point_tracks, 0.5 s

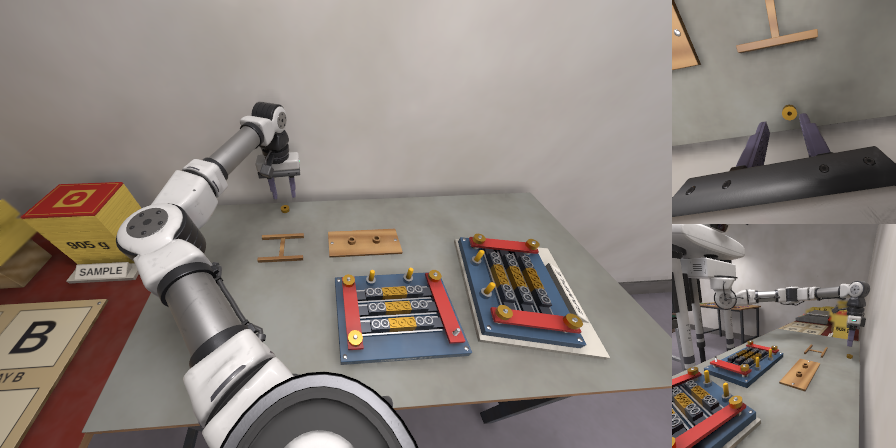R -154 -91 754, 1 71 71, -99 10 -8, 43. Base. Camera 551, 0 -70 -71
0: (276.1, 156.4, 0.669)
1: (293.8, 191.5, 0.757)
2: (272.6, 193.3, 0.752)
base: (0.000, 0.000, 0.000)

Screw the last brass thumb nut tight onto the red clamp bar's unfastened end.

0: (275.9, 163.4, 0.694)
1: (292.9, 196.4, 0.782)
2: (272.3, 198.1, 0.777)
